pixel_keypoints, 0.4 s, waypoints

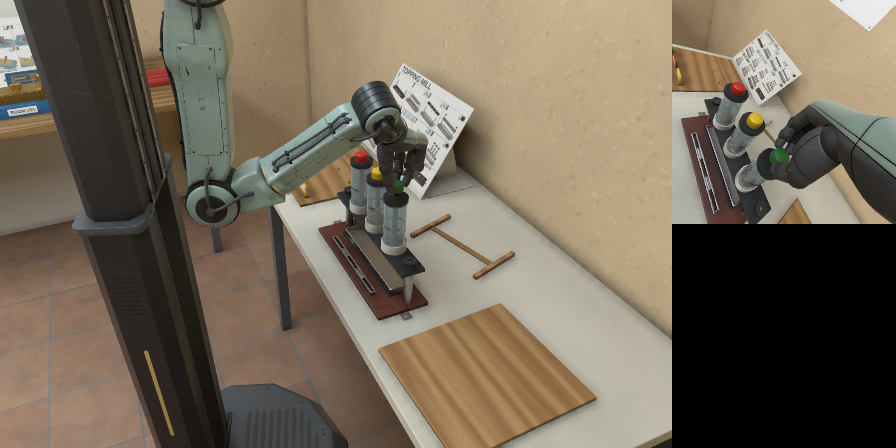R 130 -90 1173, 5 79 61, 55 -53 65, 23, tips 20 34 149, 31 76 150, 8 76 150, -13 52 67. Base. Camera 898, -2 -82 -58

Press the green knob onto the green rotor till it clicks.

R561367503557446507562437499t501514496i499492498m500494498r500500500 B500500500
